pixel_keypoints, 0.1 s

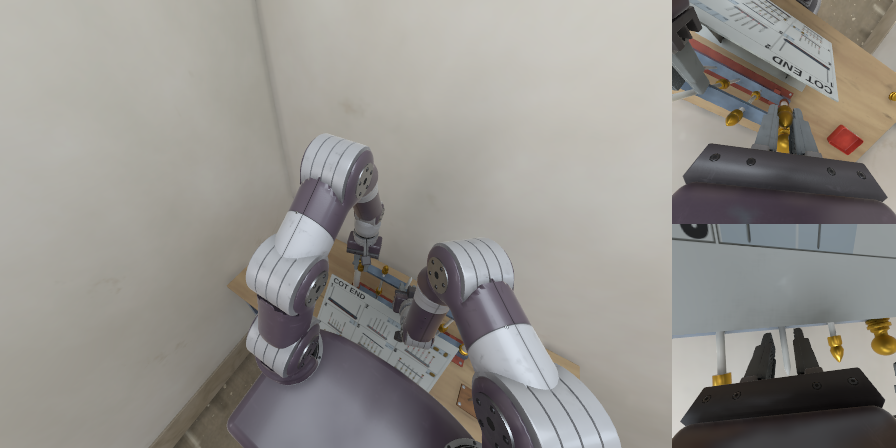R 232 211 754, 20 -17 97, -97 -19 17, 28. L 81 132 746, -2 74 67, -96 -19 19, 20. Base. Camera 972, 0 -65 -76

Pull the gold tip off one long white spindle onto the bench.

R574637471576608478560603475 L509520520504558515510559522 B500500500
